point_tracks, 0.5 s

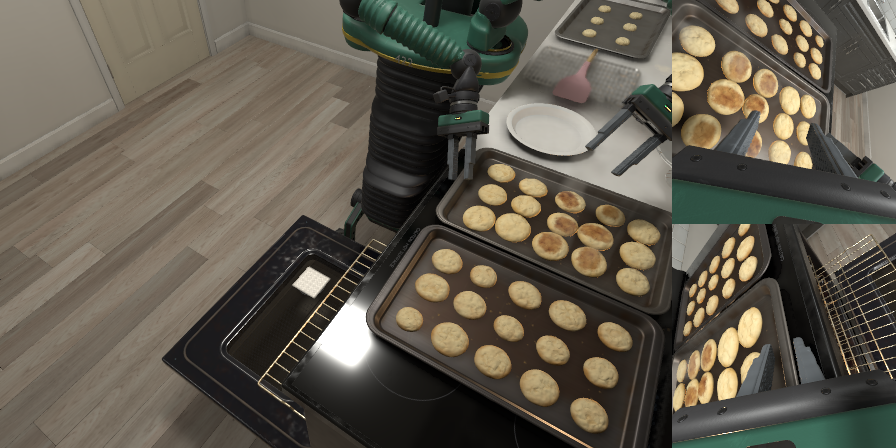R 297 -117 1047, -5 100 0, -72 -3 69, 28. L 553 -136 900, -66 70 27, -74 -67 -6, 66. Base. Camera 1330, -1 -66 -75
0: (462.0, 123.5, 1.047)
1: (469.1, 173.4, 1.030)
2: (450.4, 174.3, 1.064)
10: (655.6, 111.4, 0.868)
11: (590.8, 142.2, 0.897)
12: (620.0, 170.7, 0.902)
base: (0.000, 0.000, 0.000)

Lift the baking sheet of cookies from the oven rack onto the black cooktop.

0: (461.6, 85.8, 1.033)
1: (475.0, 135.0, 1.006)
2: (444.7, 138.5, 1.060)
10: (655.9, 111.4, 0.867)
11: (591.0, 142.2, 0.897)
12: (620.3, 170.7, 0.902)
